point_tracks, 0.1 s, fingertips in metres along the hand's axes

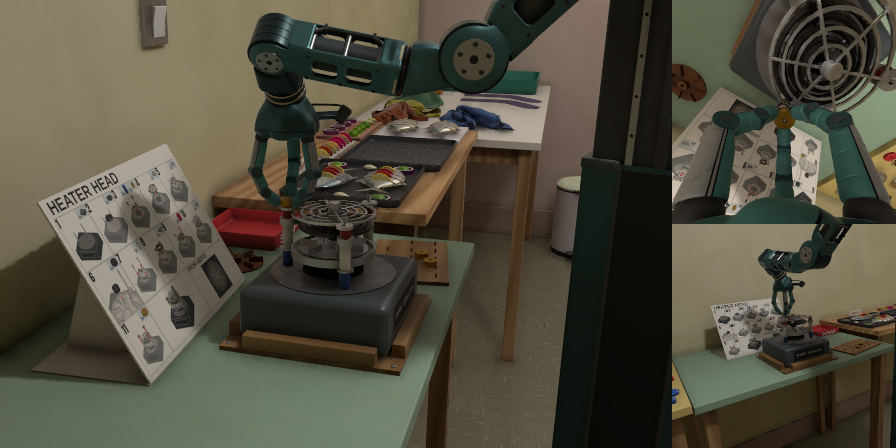R -73 -44 1181, 0 96 30, -14 29 -95, 20, tips 0 -18 152, 16 9 152, -17 10 152. Base. Camera 517, 1 -95 -30
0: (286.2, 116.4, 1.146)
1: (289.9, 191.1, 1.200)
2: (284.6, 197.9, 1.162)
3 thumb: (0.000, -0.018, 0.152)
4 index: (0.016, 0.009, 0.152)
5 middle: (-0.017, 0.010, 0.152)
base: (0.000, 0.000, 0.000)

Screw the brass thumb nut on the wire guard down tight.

0: (286.7, 109.1, 1.142)
1: (290.7, 184.3, 1.197)
2: (284.7, 191.1, 1.158)
3 thumb: (0.000, -0.019, 0.151)
4 index: (0.018, 0.010, 0.151)
